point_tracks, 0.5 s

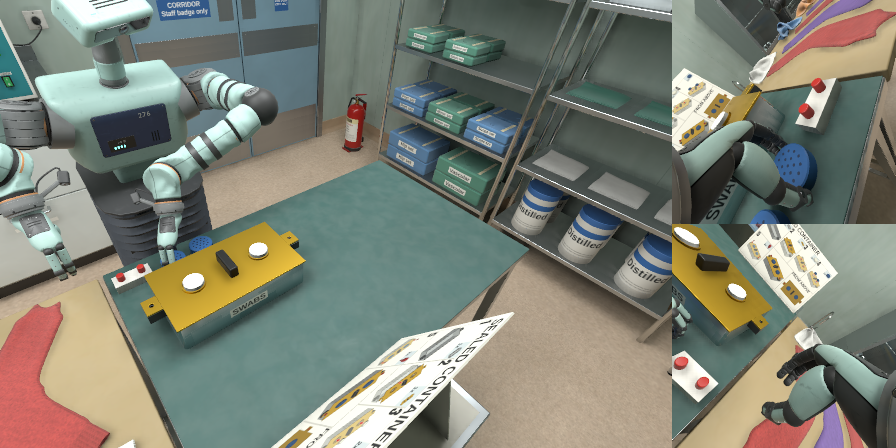R -524 79 689, -8 74 67, 65 55 -53, 34, tips 13 16 104, 18 63 105, 3 63 105. L -401 87 873, -7 76 65, -25 -64 73, 55, tips 13 -4 105, 18 -72 106, 3 -71 106. Base. Camera 1517, 6 -76 -65
0: (35.2, 217.2, 0.609)
1: (61.3, 255.5, 0.703)
2: (68.3, 272.4, 0.675)
3: (0.013, 0.016, 0.104)
4: (0.018, 0.063, 0.105)
5: (0.003, 0.063, 0.105)
10: (159.6, 221.1, 0.796)
11: (173.3, 247.7, 0.901)
12: (170.7, 269.6, 0.846)
13: (0.013, -0.004, 0.105)
14: (0.018, -0.072, 0.106)
15: (0.003, -0.071, 0.106)
base: (0.000, 0.000, 0.000)

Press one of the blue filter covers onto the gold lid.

0: (35.2, 217.2, 0.609)
1: (61.4, 255.4, 0.703)
2: (68.4, 272.5, 0.675)
5: (0.003, 0.062, 0.105)
10: (159.6, 221.1, 0.796)
11: (172.9, 250.5, 0.893)
12: (171.1, 266.5, 0.853)
13: (0.016, -0.046, 0.095)
14: (0.017, -0.044, 0.101)
15: (0.004, -0.056, 0.102)
